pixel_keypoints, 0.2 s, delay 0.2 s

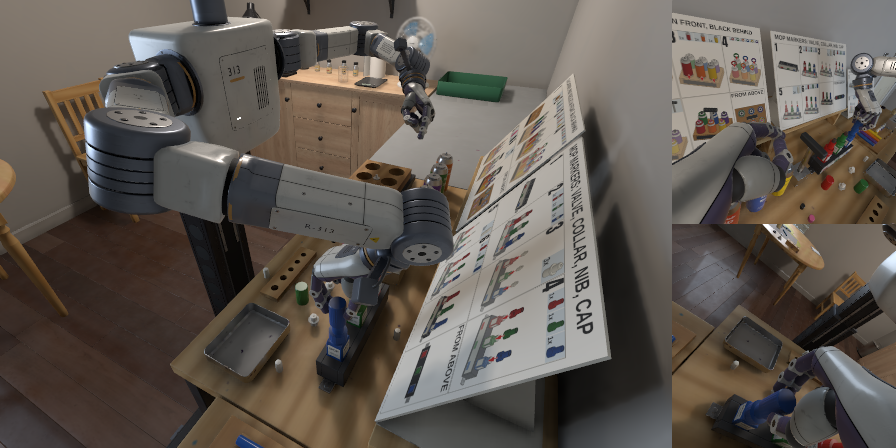R 3 135 547, 1 80 60, -85 -31 42, 21, tips 15 29 124, 24 65 125, 6 64 125, -10 43 56, -22 41 51. L 161 -228 834, -56 83 -3, -68 -43 59, 0, tips 33 -78 95, 28 -110 121, 5 -40 64, -9 -38 59, -22 -37 55. Base. Camera 601, -1 -80 -60

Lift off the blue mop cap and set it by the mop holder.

R501526480508617488495608477t500517495i499493497m500491496r500500500l500500500 L590302501t500500500i500500500m500500500r500500499l500500500 B500500500
